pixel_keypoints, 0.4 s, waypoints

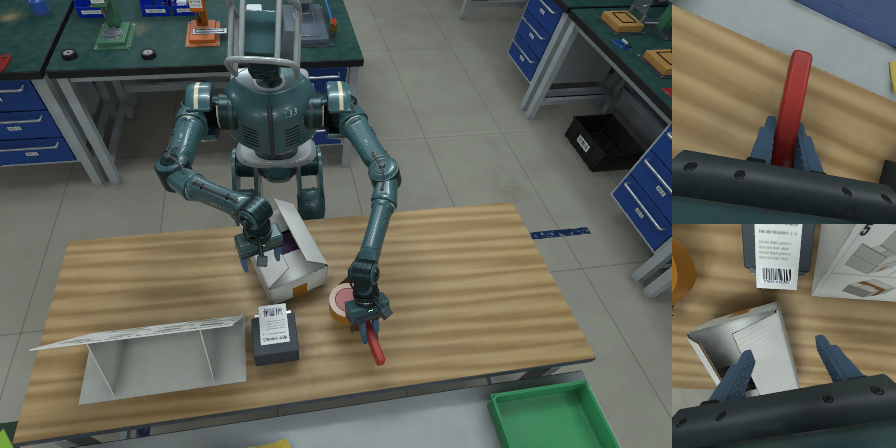R -198 100 1129, -8 60 79, -90 31 -32, 78. L 93 310 1163, 10 90 43, -95 22 -24, 22. Base. Camera 1167, 5 -61 -79

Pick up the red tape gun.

R422515500 L548556454545618454552615450 B500500500
